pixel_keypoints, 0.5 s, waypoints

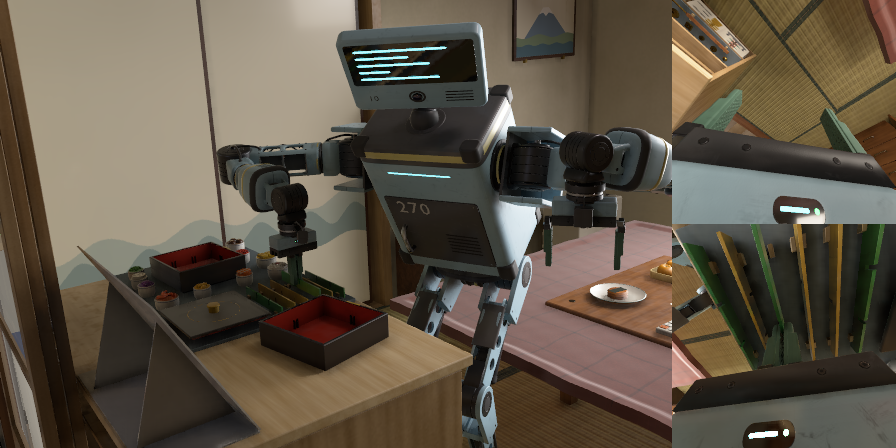R -100 139 1679, 6 96 27, -82 20 -53, 3. L 465 70 1260, 6 96 26, 93 4 -37, 110. Base. Camera 613, -6 -96 -26

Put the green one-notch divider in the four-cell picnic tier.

R458489454464559454459561456 L744461500 B500500500
